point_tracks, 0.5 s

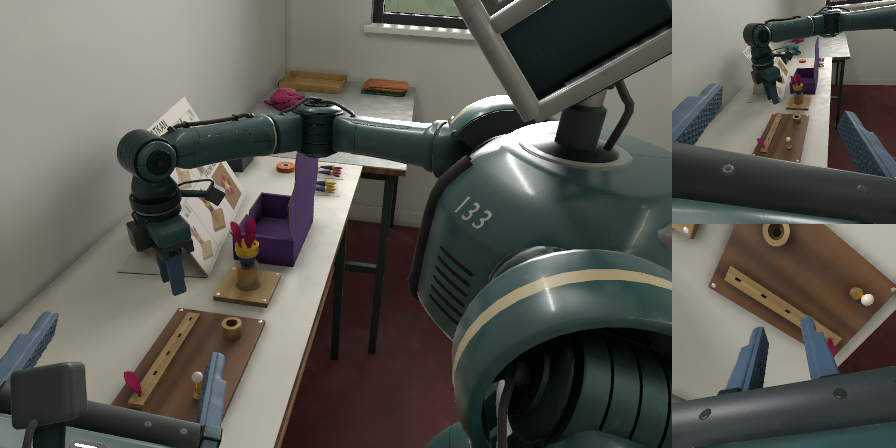R -254 87 813, 1 86 51, 60 40 -69, 32. L -148 94 378, -10 -41 91, 93 30 23, 110. Base. Camera 632, 5 -88 -47
0: (157.9, 211.6, 0.752)
1: (165.5, 271.1, 0.831)
2: (178.6, 287.0, 0.795)
10: (70.1, 501.0, 0.269)
11: (218.2, 373.2, 0.393)
12: (35.2, 330.0, 0.363)
base: (0.000, 0.000, 0.000)

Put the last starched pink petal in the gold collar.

0: (103.9, 275.3, 0.698)
1: (131.7, 332.1, 0.779)
2: (115.9, 356.7, 0.733)
10: (70.0, 501.2, 0.269)
11: (218.3, 373.2, 0.393)
12: (35.2, 330.0, 0.363)
